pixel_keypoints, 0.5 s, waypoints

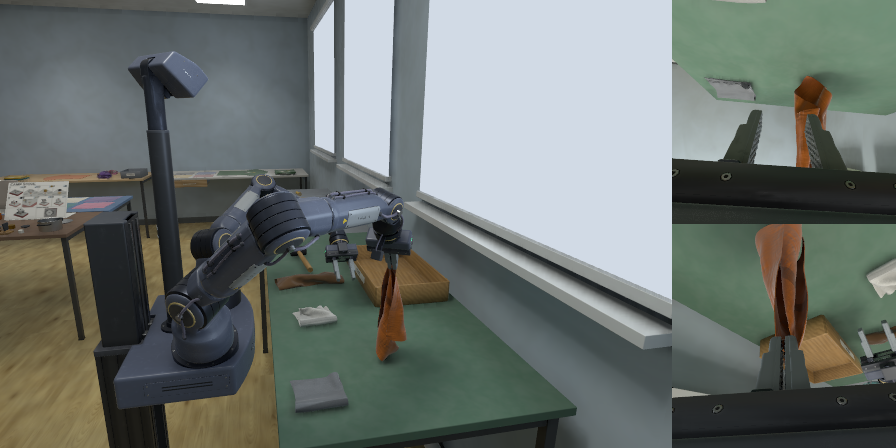R 153 109 1102, 19 68 71, -94 -8 32, 2. L 33 180 1390, 15 79 -59, 98 -4 20, 41. Base. Camera 688, 0 -97 -25

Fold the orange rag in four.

R550493455549535471543535464 L503534500518576501499578500 B500501500
